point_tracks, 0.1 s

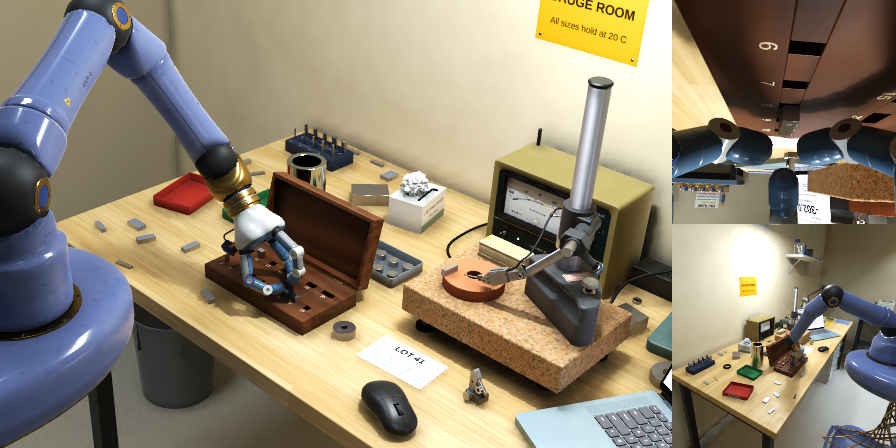R -76 105 1644, 51 86 -6, 84 -48 26, 17, tips 0 -16 133, 14 9 132, -14 8 133. Base. Camera 942, 3 -87 -48
0: (254.0, 224.3, 1.652)
1: (280.3, 291.4, 1.640)
2: (299.2, 280.4, 1.649)
3: (0.000, -0.016, 0.133)
4: (0.014, 0.009, 0.132)
5: (-0.014, 0.008, 0.133)
base: (0.000, 0.000, 0.000)

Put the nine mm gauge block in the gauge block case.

0: (255.3, 219.2, 1.644)
1: (279.6, 287.6, 1.637)
2: (299.6, 276.6, 1.646)
3: (0.000, -0.017, 0.133)
4: (0.015, 0.009, 0.132)
5: (-0.015, 0.009, 0.133)
